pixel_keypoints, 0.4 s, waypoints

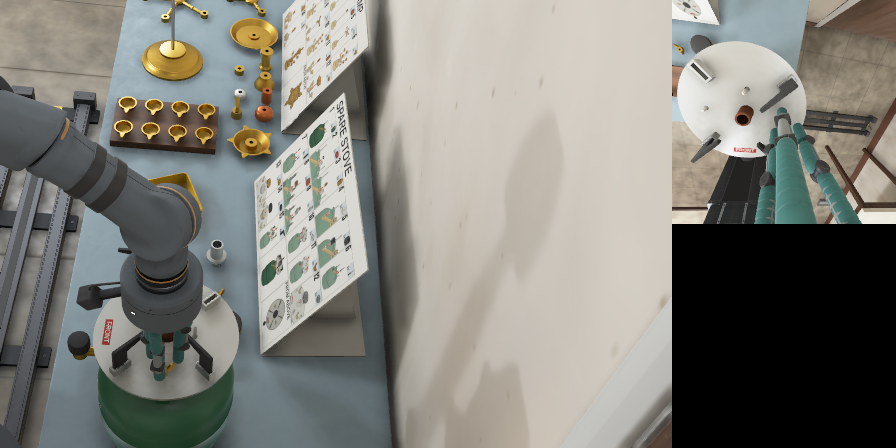R -239 186 1242, -14 64 76, 79 53 -30, 27. Camera 1391, 15 -64 -76

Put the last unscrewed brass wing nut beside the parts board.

R327625501330676507326720494
